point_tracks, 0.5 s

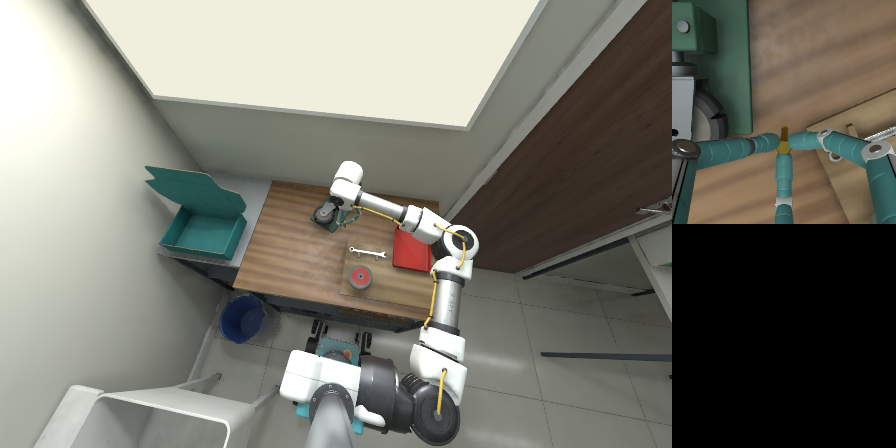R 40 -10 970, 0 48 88, 43 79 -43, 8, tips 0 -11 199, 9 5 199, -9 5 200. Camera 970, 0 -49 -87
0: (345.4, 205.3, 0.865)
1: (342.7, 218.1, 0.976)
2: (345.7, 223.2, 0.964)
3: (0.000, -0.011, 0.199)
4: (0.009, 0.005, 0.199)
5: (-0.009, 0.005, 0.200)

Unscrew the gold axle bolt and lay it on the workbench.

0: (345.1, 214.4, 0.921)
1: (343.1, 226.3, 1.030)
2: (345.1, 229.8, 1.021)
3: (0.000, 0.000, 0.195)
4: (-0.005, -0.002, 0.193)
5: (0.005, -0.004, 0.194)
